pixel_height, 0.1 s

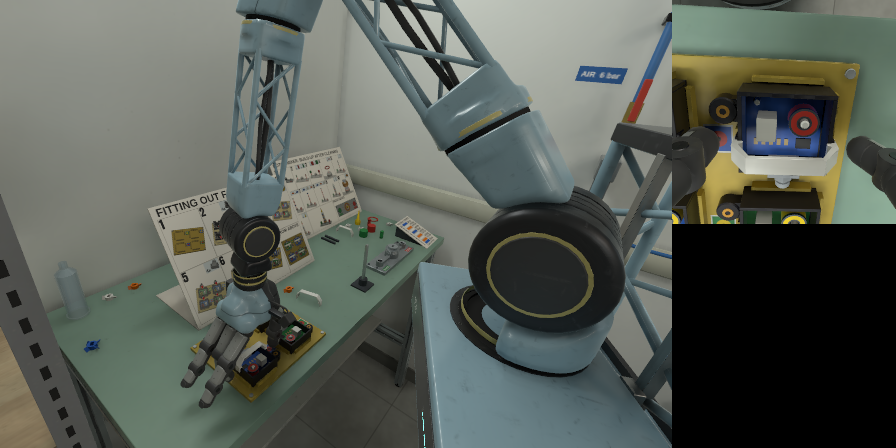R -129 543 493, -1 100 -3, -59 -3 -81, 93, tips 0 -59 176, 30 124 157, 0 57 178, -30 120 161. Base. Camera 584, 3 43 90, 100 -8 0

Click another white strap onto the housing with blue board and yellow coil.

R251352045500500500501t500500500i500500500m500500500r500504496 B500500500
